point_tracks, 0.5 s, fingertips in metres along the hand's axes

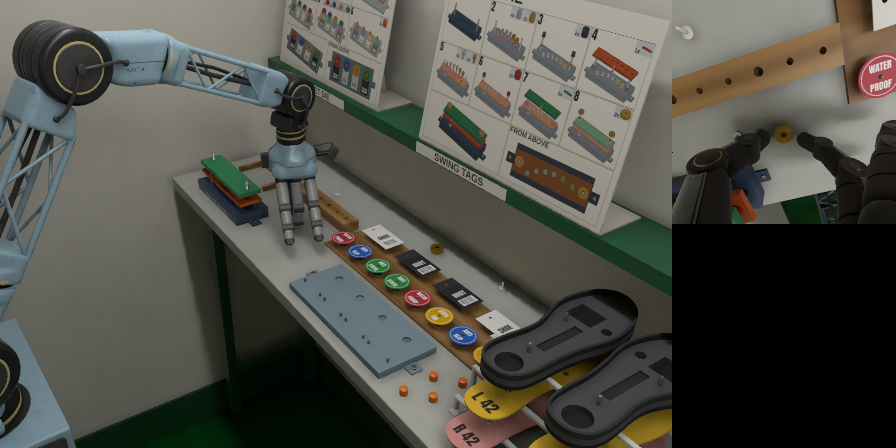R -92 -23 1521, 1 86 50, 21 49 -84, 35, tips 0 -31 176, 30 123 159, 0 28 178, -30 122 159. Base. Camera 783, -1 -86 -51
0: (291.1, 163.3, 1.461)
1: (291.5, 206.7, 1.545)
2: (295.6, 218.6, 1.498)
3 thumb: (0.000, -0.031, 0.176)
4 index: (0.030, 0.123, 0.159)
5 middle: (0.000, 0.028, 0.178)
6 ring: (-0.030, 0.122, 0.159)
base: (0.000, 0.000, 0.000)

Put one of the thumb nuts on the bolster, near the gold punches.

0: (291.3, 167.6, 1.465)
1: (291.8, 210.8, 1.549)
2: (295.8, 222.6, 1.503)
3 thumb: (0.000, -0.028, 0.176)
4 index: (0.030, 0.126, 0.156)
5 middle: (0.000, 0.026, 0.178)
6 ring: (-0.030, 0.126, 0.156)
